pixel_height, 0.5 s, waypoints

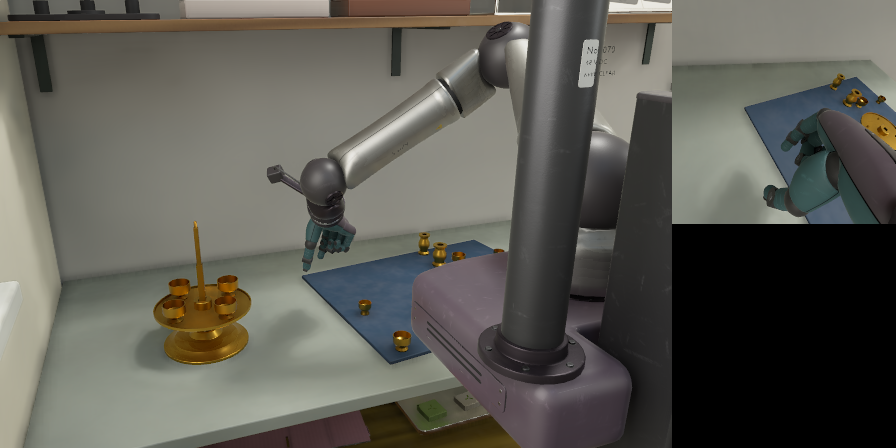R -46 440 1034, -29 95 13, 43 0 90, 29, tips 15 16 125, 15 77 125, 7 44 75, -10 40 66, -21 39 59. Base. Camera 569, 0 34 94, 100 1 0

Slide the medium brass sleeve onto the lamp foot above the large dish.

R394236119504515506501t500500500i500500500m500500500r500500500l500500500 B500500500
